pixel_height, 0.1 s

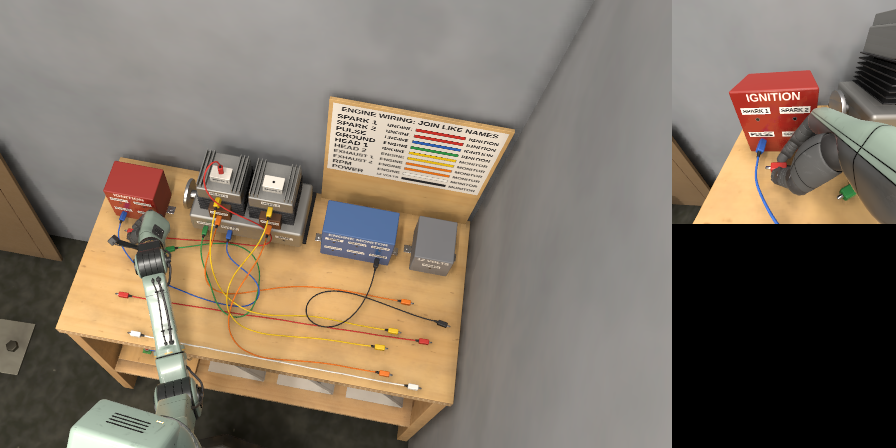R -465 1706 796, -58 78 22, 39 3 92, 2, tips 20 40 149, 21 69 151, 8 54 76, -14 51 68. Base. Camera 1746, 5 90 44, 100 -6 0

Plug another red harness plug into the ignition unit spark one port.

R133227054500500500498t500507498i501492498m500500501r500500501 B500500500
